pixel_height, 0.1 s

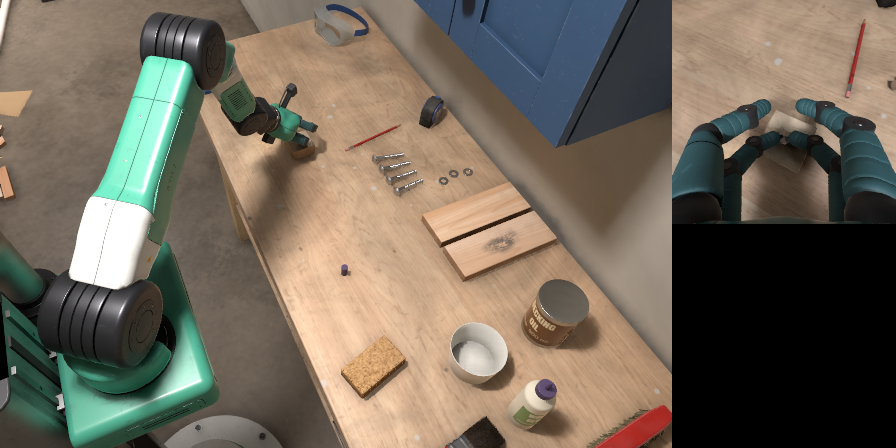R -80 924 960, 40 72 56, 80 3 -60, 24, tips 18 -20 146, 18 20 146, -18 12 144, -18 -12 144. Camera 988, 1 81 59, 100 -1 0

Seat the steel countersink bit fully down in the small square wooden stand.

R300130057500500500501t500500500i500500501m500484493r500516493
